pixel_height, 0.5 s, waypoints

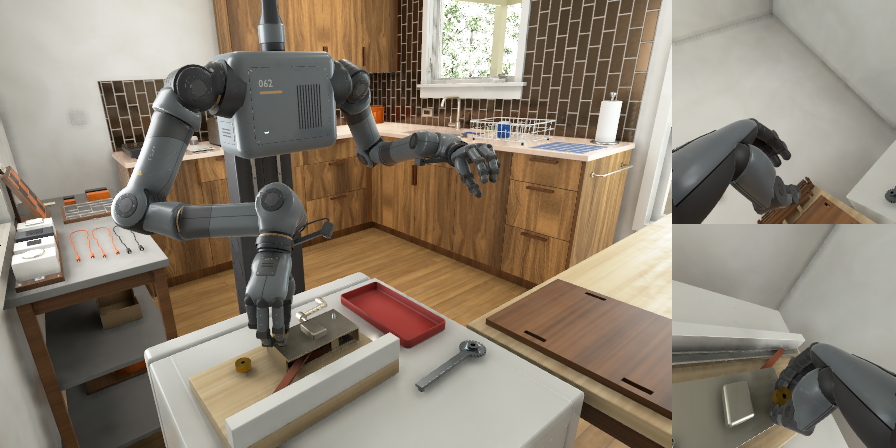R -111 403 592, 1 100 -1, -19 -1 -98, 20, tips 17 27 123, 25 63 124, 6 64 124, -13 40 67. L 312 229 873, 15 65 -75, -14 76 63, 36, tips 17 -21 124, 26 -73 125, 6 -73 124, -13 -40 67. Camera 482, -1 33 94, 100 4 0

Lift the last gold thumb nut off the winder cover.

R279330081498379501481t506542481i498478491m500480490r500500495 L480183253501500501499t500499500i500500500m500499500r500500500
